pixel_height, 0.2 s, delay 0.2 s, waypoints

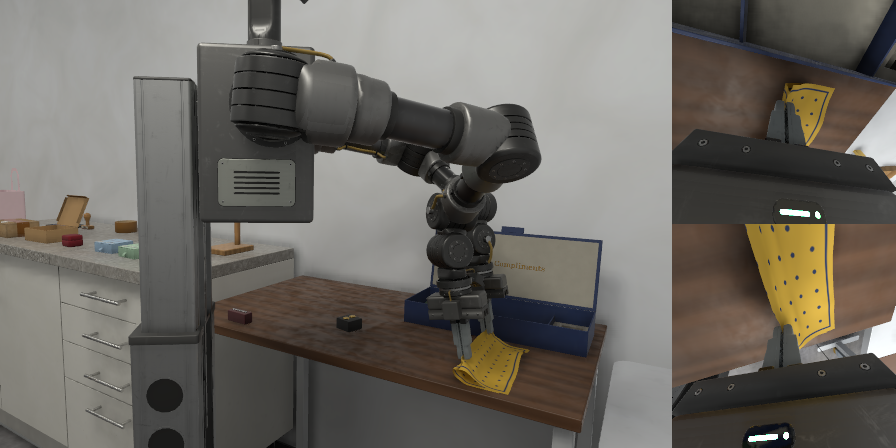R 266 374 956, 17 98 -11, 84 -20 -51, 2. L 359 374 1111, 17 98 -10, 84 -20 -51, 2. Base. Camera 420, 0 12 99, 100 -2 0

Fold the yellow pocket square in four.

R446360021497500493499 L471334021496500494503 B500500500
